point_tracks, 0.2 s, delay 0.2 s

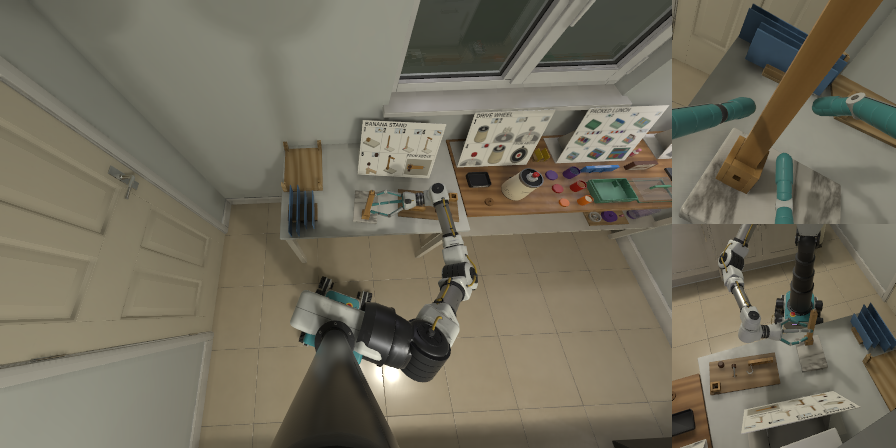R 179 -93 1103, -94 10 34, 4 -93 38, 54, tips 0 -33 200, 29 17 200, -28 17 200. Base. Camera 1138, 0 -36 -93
0: (396.5, 200.9, 1.063)
1: (371.6, 210.9, 1.089)
2: (371.2, 197.6, 1.117)
3: (0.000, -0.033, 0.200)
4: (0.029, 0.017, 0.200)
5: (-0.028, 0.017, 0.200)
base: (0.000, 0.000, 0.000)

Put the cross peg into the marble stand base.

0: (404.9, 199.3, 1.050)
1: (379.5, 209.5, 1.077)
2: (378.9, 196.1, 1.104)
3: (0.000, -0.033, 0.199)
4: (0.028, 0.017, 0.199)
5: (-0.028, 0.017, 0.199)
